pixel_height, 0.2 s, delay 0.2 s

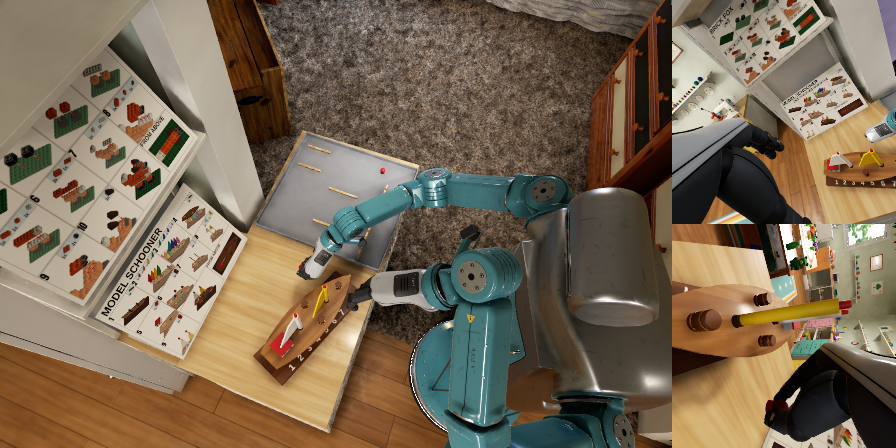R -98 1130 453, -53 82 23, -38 1 -93, 2, tips 16 35 124, 16 59 126, 6 44 66. L 90 702 218, 0 100 0, 100 0 -7, 96, tips 15 12 123, 21 -106 124, 4 -106 125. Base. Camera 1273, 0 88 47, 100 0 0

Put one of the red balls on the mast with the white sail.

R298285210499472500498t500504499i500496499m500500499 L388302571
